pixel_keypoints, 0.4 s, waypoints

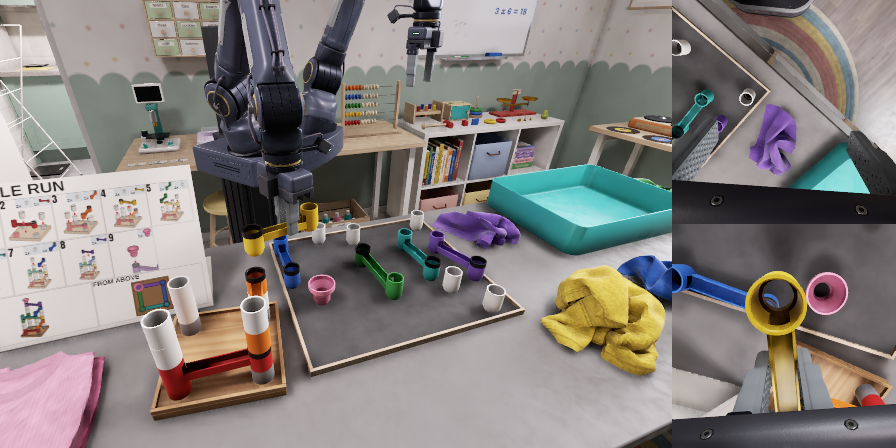R -94 3 670, 0 87 50, 68 37 -63, 21. L 222 -386 914, -1 87 50, 56 -41 72, 110. Base. Camera 1298, 1 -87 -50

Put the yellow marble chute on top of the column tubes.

R400429403407516414411530408 L588206500 B500500500
